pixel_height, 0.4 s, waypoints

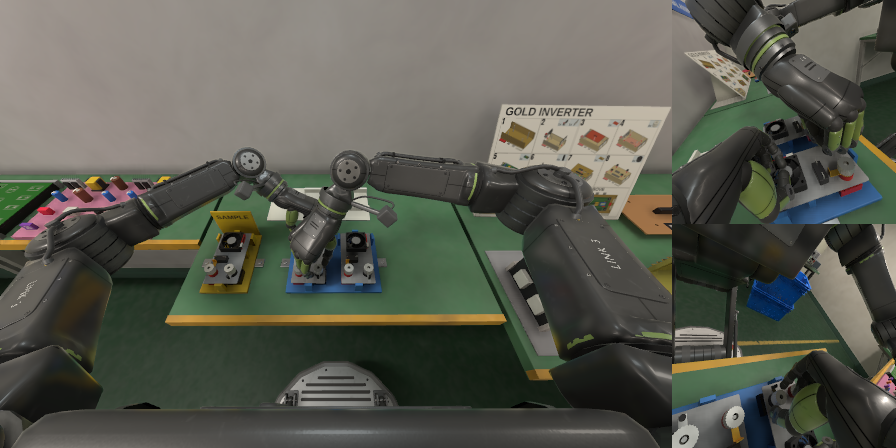R -39 434 241, 0 100 0, -72 0 -70, 14, tips 15 27 124, 15 68 125, 7 43 74, -10 41 66, -21 39 59. L -58 449 322, 14 90 -40, -99 13 -6, 0, tips 18 -38 105, 19 -56 108, 6 -44 74, -10 -40 66, -21 -39 60. Base. Head 0 50. Camera 490, 0 77 64, 100 0 0

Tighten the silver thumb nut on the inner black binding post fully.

R317266055500502500489t500508500i500492500m500500500r500500499l500500500 L311241036500500500501t497503503i500500500m500500500r500500500l500500500 B500500500
